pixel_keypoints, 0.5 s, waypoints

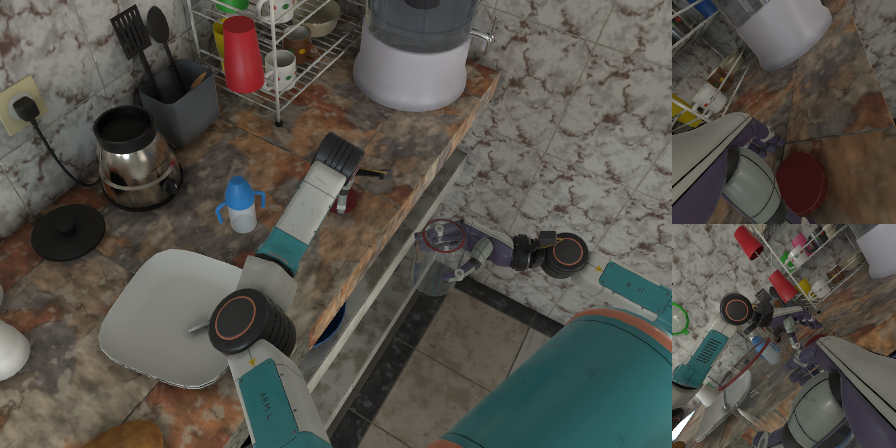R 175 58 969, -88 44 -16, -46 -71 54, 75, tips 16 4 123, 21 97 121, 4 90 123, -12 92 120, -29 89 104. L 10 -72 1138, -4 62 79, 1 79 -62, 89, tips 15 5 122, 21 -99 121, 4 -100 123, -12 -100 120, -27 -96 101. Camera 886, 4 -62 -79

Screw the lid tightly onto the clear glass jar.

R654503500610573504585524495t500550484i501482502m501483498r501492501l501494502 L505398517503485519502431513t500494500i500504501m500505500r500505500l499498499
